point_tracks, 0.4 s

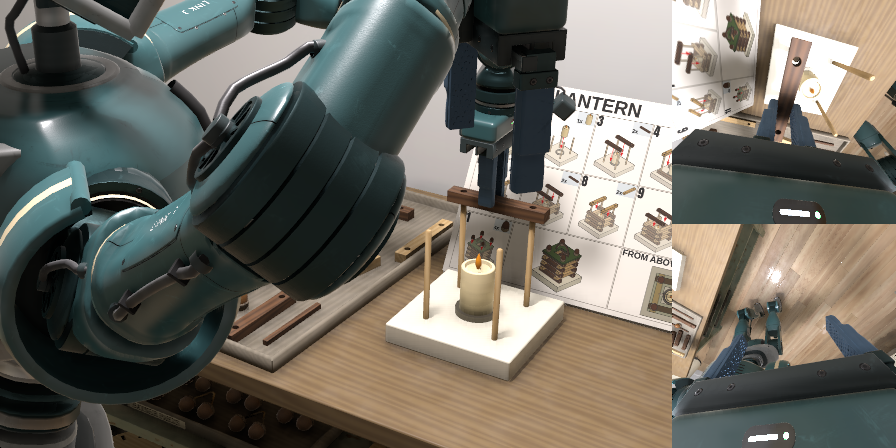R 109 -58 782, 1 90 44, 26 42 -87, 110. L 206 -40 1482, 0 90 44, -54 37 -76, 19. Base. Camera 799, -1 -90 -44
0: (500.0, -31.7, 0.730)
1: (456.9, 108.7, 0.839)
2: (528.9, 175.6, 0.726)
10: (496.2, 106.9, 1.429)
11: (484.1, 197.7, 1.467)
12: (496.8, 187.4, 1.496)
base: (0.000, 0.000, 0.000)

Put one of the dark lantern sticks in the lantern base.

0: (500.4, -31.2, 0.730)
1: (457.2, 109.1, 0.839)
2: (529.2, 176.0, 0.726)
10: (495.7, 113.7, 1.433)
11: (486.7, 201.5, 1.479)
12: (493.4, 196.0, 1.494)
